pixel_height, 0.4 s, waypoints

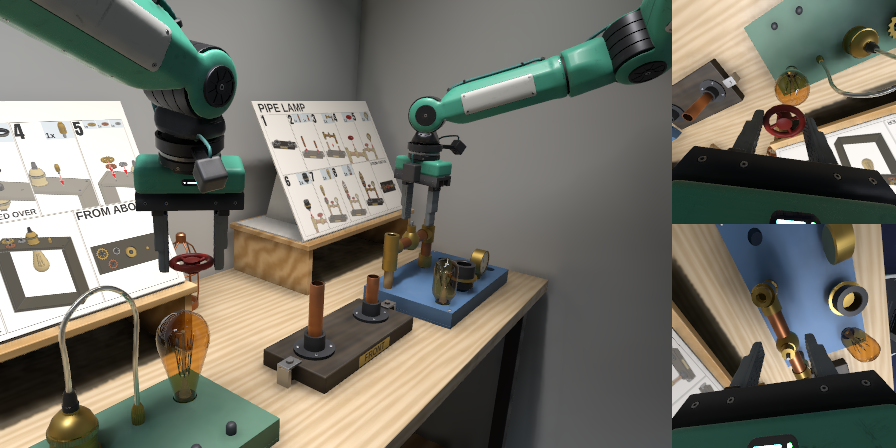R 185 266 1039, 0 100 0, 66 0 -75, 52. L -157 211 570, -6 98 19, -96 0 -28, 50. Base. Camera 427, 1 27 96, 100 -5 0

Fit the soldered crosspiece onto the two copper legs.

R417238107501475500500 L190258216500500500490 B500500500
